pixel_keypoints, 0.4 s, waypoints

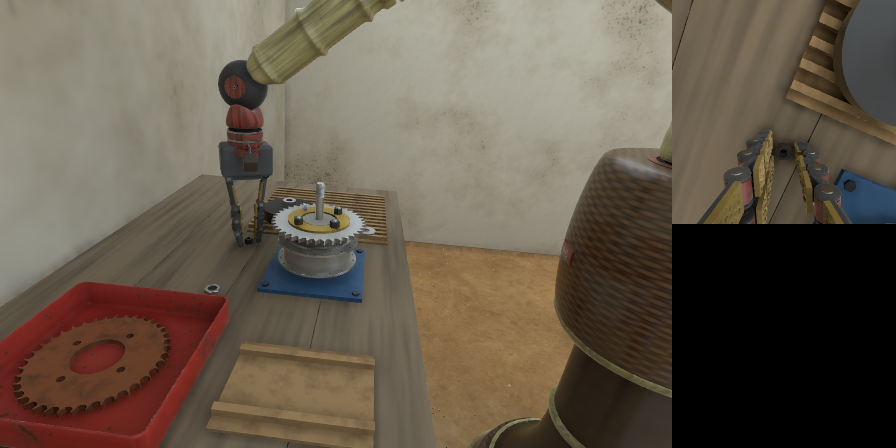R -175 17 762, -6 92 40, 94 -9 34, 22. Camera 356, 6 -91 -40

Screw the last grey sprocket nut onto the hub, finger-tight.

R410425500406513503420511497
